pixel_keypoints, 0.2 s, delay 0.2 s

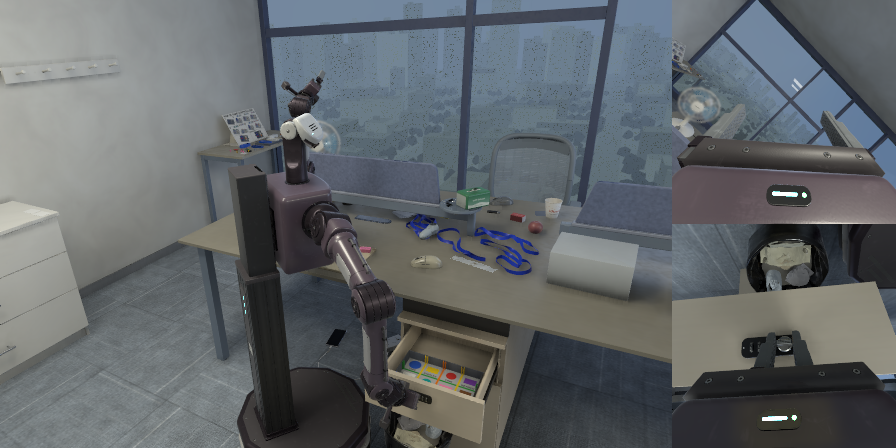R 232 560 1487, 40 40 83, -86 -15 49, 23. L -91 -564 1863, 19 -64 74, 63 -50 -60, 110. Base. Camera 1179, -5 -92 -38

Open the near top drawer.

R554766476568773482563770474 L469309500486273500467306500 B500500500
